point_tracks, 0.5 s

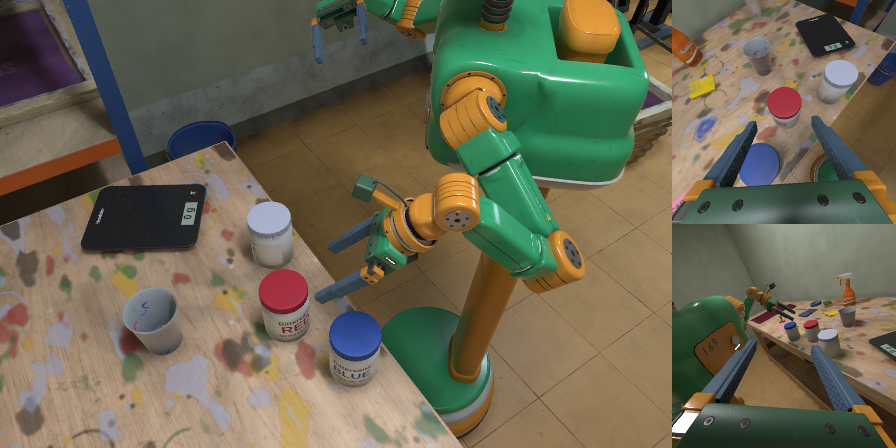R 9 -329 982, 4 83 -55, -90 27 35, 80. L -7 67 764, -65 40 64, 19 -73 66, 80. Camera 791, 0 -66 -75
0: (337.2, 7.1, 1.048)
1: (364.5, 35.8, 0.965)
2: (316.0, 56.5, 0.999)
10: (389.5, 237.2, 0.688)
11: (336.5, 243.1, 0.797)
12: (322.7, 297.6, 0.732)

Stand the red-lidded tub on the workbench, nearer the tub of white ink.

0: (337.1, 7.0, 1.048)
1: (364.4, 35.8, 0.965)
2: (315.9, 56.4, 0.999)
10: (390.4, 234.9, 0.685)
11: (337.2, 241.2, 0.795)
12: (323.4, 295.7, 0.729)
